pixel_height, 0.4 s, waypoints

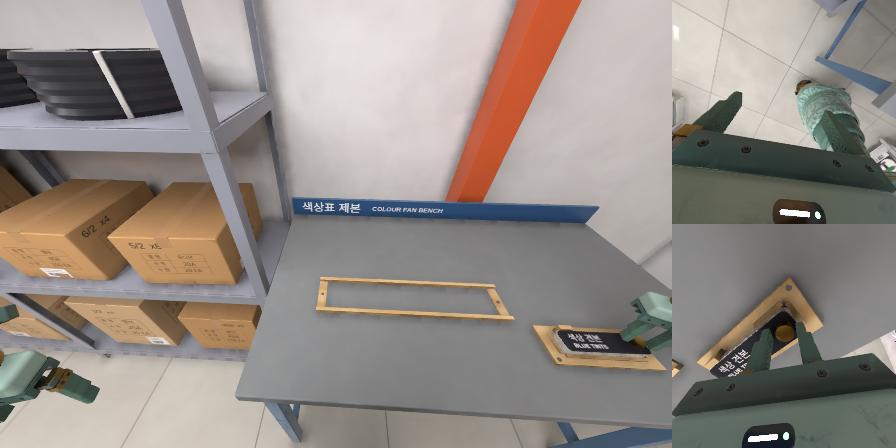R 690 523 229, 0 100 0, 87 0 -49, 33. L -463 447 97, 0 100 0, 98 0 20, 110. Base. Head -11 39. Camera 574, 0 63 78, 100 0 0

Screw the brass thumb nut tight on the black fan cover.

R640339051500500500497 L044402127 B500500500
